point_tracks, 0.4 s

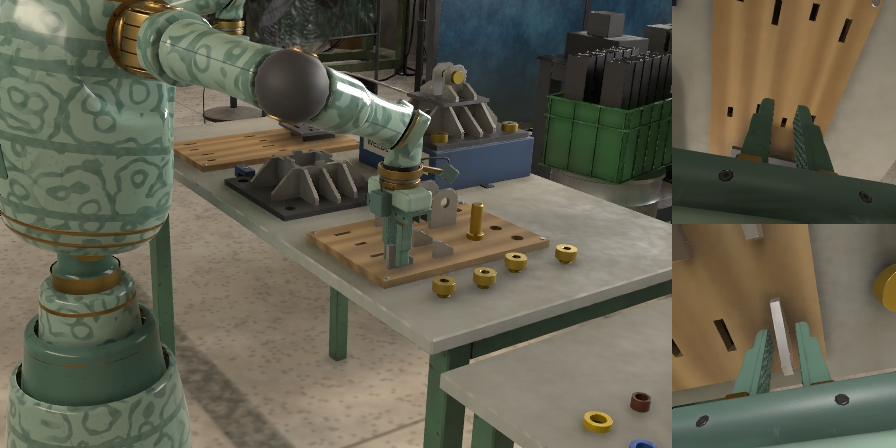R 97 50 1359, -2 94 35, 53 31 -79, 23. L -247 -321 1967, -2 94 35, -54 -31 79, 20. Base. Camera 1376, 2 -94 -35
0: (398.6, 183.4, 1.316)
1: (387.5, 249.9, 1.375)
2: (403.0, 258.9, 1.342)
10: (228.1, 33.1, 1.925)
11: (225.6, 83.8, 1.983)
12: (233.0, 86.8, 1.952)
base: (0.000, 0.000, 0.000)

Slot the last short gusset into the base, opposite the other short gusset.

0: (398.6, 180.6, 1.315)
1: (391.6, 249.6, 1.365)
2: (398.8, 253.8, 1.349)
10: (228.2, 33.1, 1.925)
11: (225.6, 83.9, 1.983)
12: (233.0, 86.9, 1.952)
